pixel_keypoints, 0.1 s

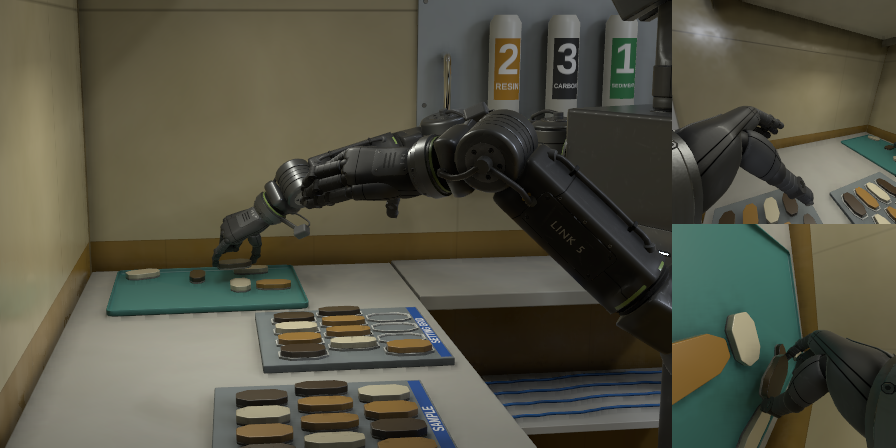R -190 68 1846, -21 71 67, -93 7 -36, 39, tips 13 4 105, 13 76 105, 5 36 59, -8 34 53, -18 33 48. L 18 -30 1112, -30 47 83, 94 30 17, 81, tips 13 10 103, 18 -89 104, 3 -89 105, -11 -90 102, -24 -88 86. Base. Camera 1256, 0 -98 -19

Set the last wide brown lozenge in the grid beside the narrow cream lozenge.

R426476490418547486397552483t500511500i500489500m500500498r500500498l501500498 L551373500556479500473438500 B500500500
